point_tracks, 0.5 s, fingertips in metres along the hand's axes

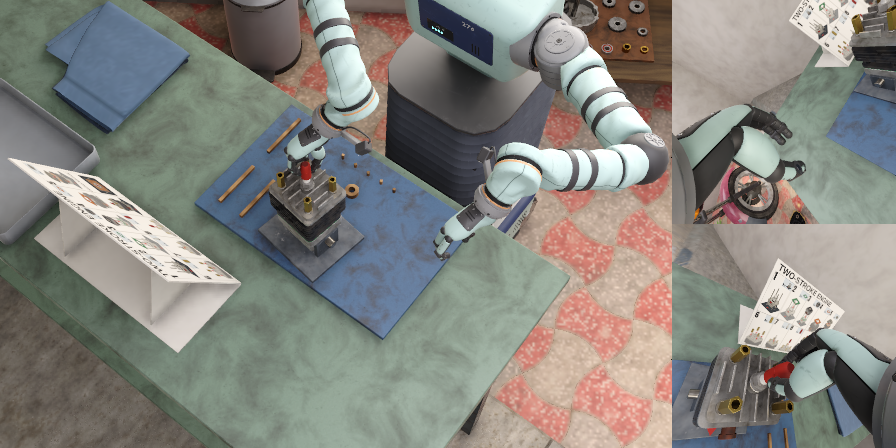R -56 -100 1713, 4 49 87, -97 23 -9, 6, tips 13 27 104, 13 52 105, 6 38 52. L 209 36 1612, 2 48 88, 83 -49 25, 33, tips 13 -17 104, 20 -63 105, 6 -63 105. Base. Camera 1719, -2 -48 -87
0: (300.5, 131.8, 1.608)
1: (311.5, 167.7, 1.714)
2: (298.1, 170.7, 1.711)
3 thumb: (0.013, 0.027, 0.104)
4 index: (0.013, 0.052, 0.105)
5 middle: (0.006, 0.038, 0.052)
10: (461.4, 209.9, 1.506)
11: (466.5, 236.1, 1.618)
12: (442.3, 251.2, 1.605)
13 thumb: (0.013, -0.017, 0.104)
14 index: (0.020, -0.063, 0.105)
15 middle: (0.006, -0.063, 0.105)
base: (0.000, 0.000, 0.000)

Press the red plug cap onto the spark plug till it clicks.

0: (299.2, 130.8, 1.603)
1: (309.2, 166.8, 1.709)
2: (298.7, 169.2, 1.707)
3 thumb: (0.017, 0.057, 0.090)
4 index: (0.019, 0.023, 0.091)
10: (460.5, 211.1, 1.507)
11: (466.0, 237.1, 1.619)
12: (441.4, 252.4, 1.605)
